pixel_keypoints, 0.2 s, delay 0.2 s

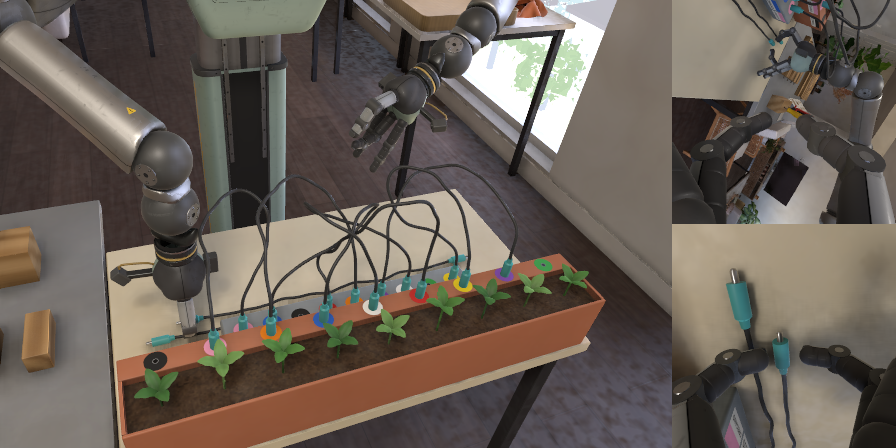R -247 156 878, -9 76 64, -35 -62 70, 24, tips 0 -21 129, 23 103 129, 0 20 131, -23 103 129. L 40 -153 931, -73 66 -18, -10 -37 -92, 21, tips 0 20 145, 23 -103 129, 0 -18 147, -23 -102 129. Base. Camera 711, 7 -76 -64

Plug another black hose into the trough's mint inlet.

R344569507353661505348628509t500500500i500500500m500500500 L569306500521358497522378503t500500500m500500500r500500501 B500500500
